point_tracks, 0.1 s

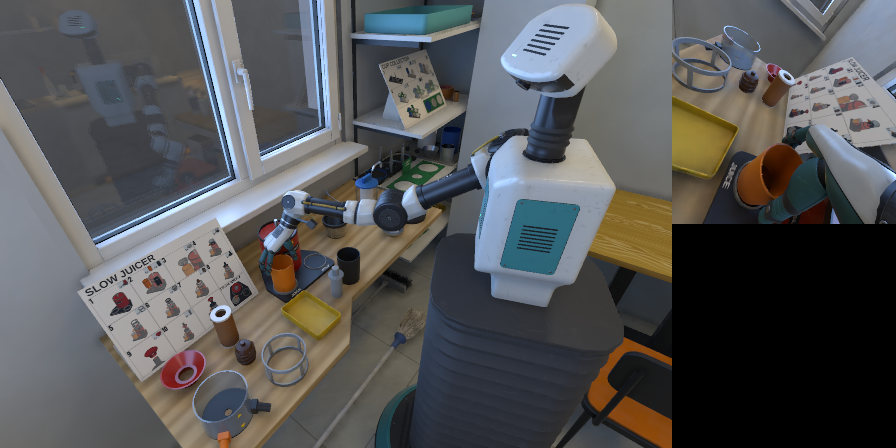R -185 135 1170, 5 83 56, -79 37 -48, 94, tips 15 -8 124, 24 101 126, 7 101 126, -10 42 57, -22 41 52. Base. Camera 884, -5 -82 -57
0: (275.2, 234.3, 1.103)
1: (294.6, 256.0, 1.198)
2: (265.3, 270.4, 1.143)
3: (0.015, -0.008, 0.124)
4: (0.024, 0.101, 0.126)
5: (0.007, 0.101, 0.126)
6: (-0.010, 0.042, 0.057)
7: (-0.022, 0.041, 0.052)
base: (0.000, 0.000, 0.000)

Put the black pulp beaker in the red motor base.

0: (275.2, 234.2, 1.103)
1: (294.9, 255.8, 1.198)
2: (265.0, 270.4, 1.143)
3: (0.016, -0.010, 0.124)
4: (0.024, 0.102, 0.126)
5: (0.007, 0.104, 0.126)
6: (-0.010, 0.041, 0.061)
7: (-0.022, 0.039, 0.056)
